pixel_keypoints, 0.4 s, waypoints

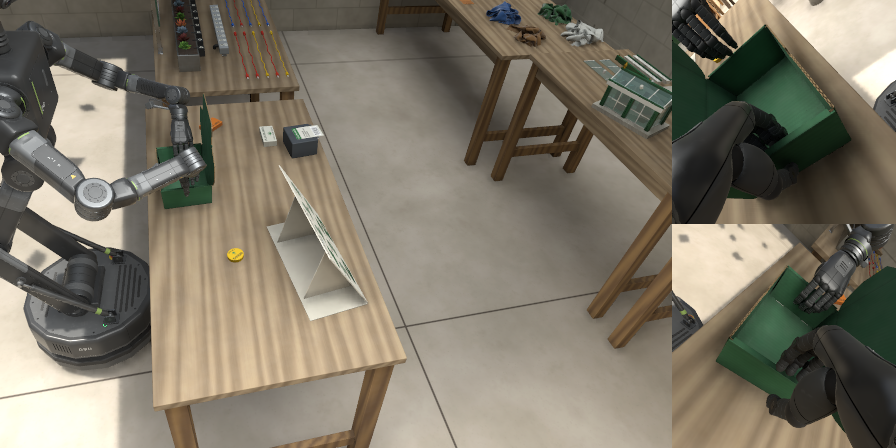R -512 -121 1818, -13 70 70, -33 -69 64, 31, tips 15 24 124, 21 69 125, 4 73 127, -12 70 122, -27 72 110. L -600 -262 2033, -14 72 68, -26 -69 68, 20, tips 16 -33 122, 21 -68 125, 4 -68 125, -13 -69 121, -27 -66 109. Base. Camera 1324, 9 -71 -70

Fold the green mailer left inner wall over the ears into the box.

R347407504351458501349440505t500499499i500500500m499500499r500500500l500500500 L340356501342393498342398503t501487496i499511497m500505499r500501500l500501500 B500500500
